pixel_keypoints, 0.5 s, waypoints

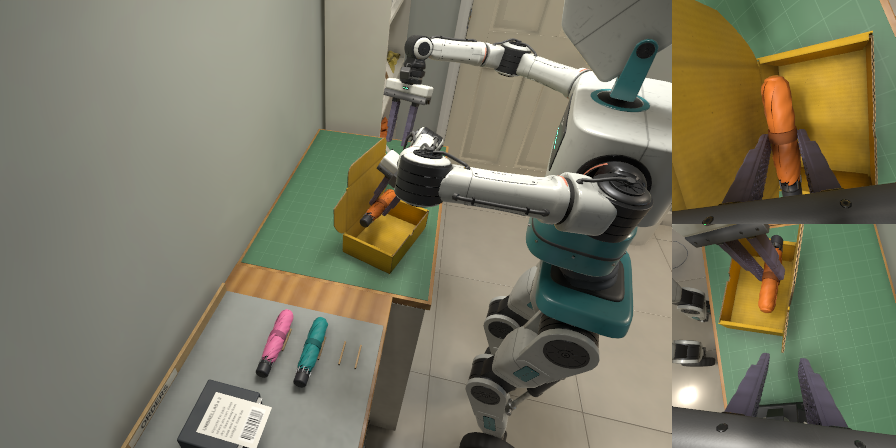R 183 -253 1239, -16 89 43, -83 -36 42, 40. L 126 -52 1174, -34 54 77, 76 64 -11, 37. Base. Camera 851, 1 -75 -66

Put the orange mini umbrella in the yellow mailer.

R569313500 L558447524546492523533477522 B500500500
